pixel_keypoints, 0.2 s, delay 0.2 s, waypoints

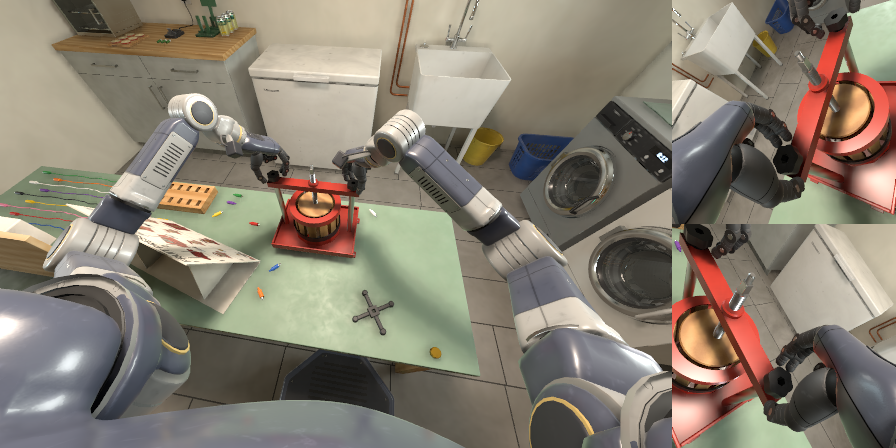R 50 -113 620, 0 58 81, -41 -74 53, 44, tips 15 18 125, 23 76 126, 6 77 126, -10 41 65, -21 39 59. L -179 -140 639, 0 59 81, -80 48 -35, 45, tips 15 -17 124, 24 -76 125, 7 -77 125, -10 -41 66, -21 -39 60. Base. Camera 1470, 0 -58 -81

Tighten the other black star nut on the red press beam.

R520382499522447503512429495t500500500i500500500m500501500r500499501l500500499 L426369500430434494443417505t500500500m500500500r500500500l500499499 B500500500
